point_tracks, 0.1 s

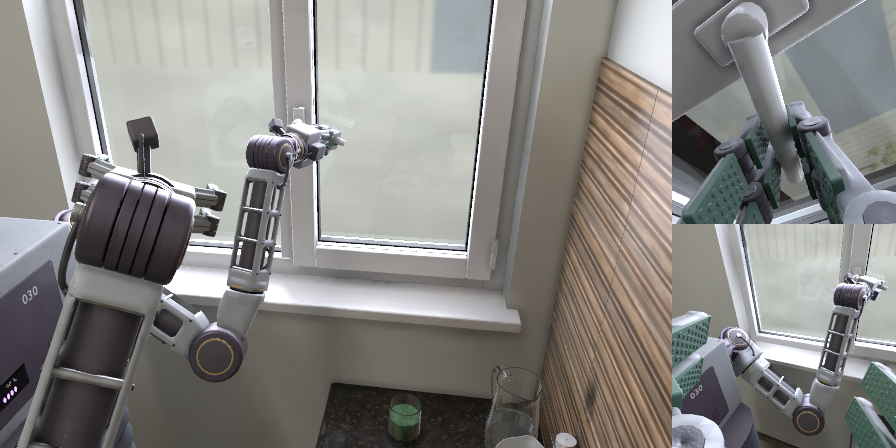R -213 -39 656, -25 -19 95, 92 25 29, 112. L -21 -201 1299, 47 -27 84, 26 -87 -43, 18. Camera 1077, 0 -90 -43
0: (146.2, 206.2, 0.542)
1: (94.5, 174.4, 0.637)
2: (209.0, 204.6, 0.676)
10: (298.8, 144.7, 1.199)
11: (328.0, 129.0, 1.291)
12: (323.9, 144.1, 1.307)

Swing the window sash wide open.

0: (145.3, 206.4, 0.542)
1: (93.7, 174.5, 0.637)
2: (208.4, 204.6, 0.675)
10: (298.5, 139.3, 1.193)
11: (326.2, 120.6, 1.283)
12: (326.0, 132.6, 1.295)
